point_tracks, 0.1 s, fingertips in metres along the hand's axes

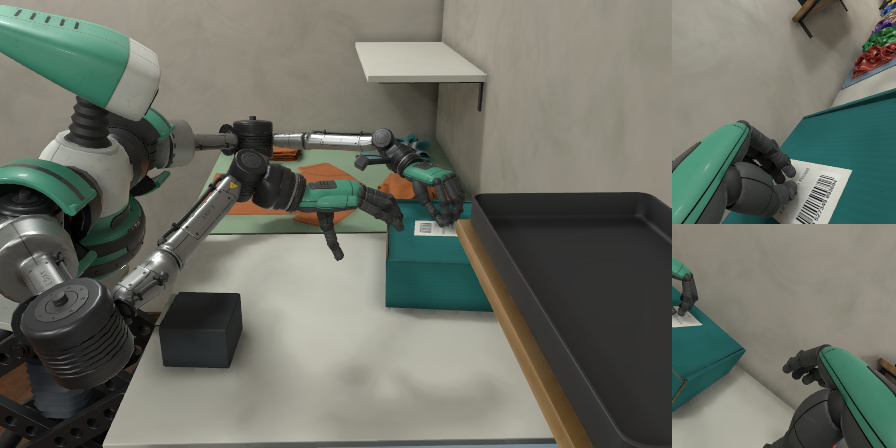R 48 19 1006, 49 76 42, 86 -51 -7, 90, tips 15 -6 124, 21 99 125, 4 99 125, -13 100 122, -28 100 105. L 221 -8 1290, 32 95 -1, -55 20 81, 2, tips 15 -40 124, 21 -57 125, 4 -57 125, -12 -57 122, -28 -59 109. Base. Camera 1418, 0 -92 -40
0: (327.7, 175.5, 0.955)
1: (335.5, 252.5, 1.009)
2: (394.4, 217.4, 1.002)
3 thumb: (0.015, -0.006, 0.124)
4 index: (0.021, 0.099, 0.125)
5 middle: (0.004, 0.099, 0.125)
6 ring: (-0.013, 0.100, 0.122)
7 little: (-0.028, 0.100, 0.105)
10: (423.3, 164.0, 1.292)
11: (438.7, 220.2, 1.299)
12: (446.0, 218.0, 1.281)
13 thumb: (0.015, -0.040, 0.124)
14 index: (0.021, -0.057, 0.125)
15 middle: (0.004, -0.057, 0.125)
16 ring: (-0.012, -0.057, 0.122)
17 little: (-0.028, -0.059, 0.109)
base: (0.000, 0.000, 0.000)

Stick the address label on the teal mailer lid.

0: (328.3, 175.9, 0.955)
1: (336.0, 252.9, 1.009)
2: (395.0, 217.9, 1.002)
5 middle: (0.004, 0.100, 0.125)
7 little: (-0.028, 0.099, 0.105)
10: (423.9, 166.1, 1.292)
11: (438.4, 222.5, 1.301)
12: (447.0, 220.0, 1.280)
13 thumb: (0.015, -0.036, 0.124)
14 index: (0.021, -0.056, 0.125)
15 middle: (0.003, -0.057, 0.125)
17 little: (-0.027, -0.059, 0.109)
